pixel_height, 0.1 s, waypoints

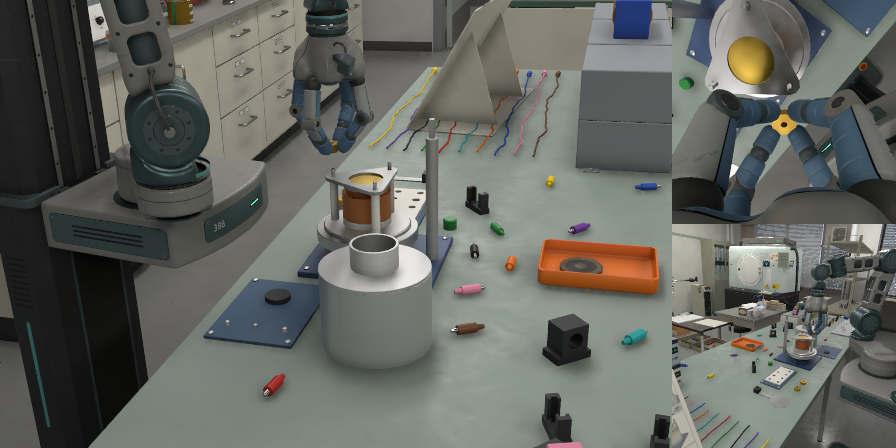R -22 390 1256, 0 100 1, -87 0 50, 19, tips 0 -18 156, 18 0 156, 0 19 156, -19 0 156. Base. Camera 567, -2 39 92, 100 4 0

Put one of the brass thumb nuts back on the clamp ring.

R333150169500461500486t500510495i483500491m500482490r517500491 B500500500
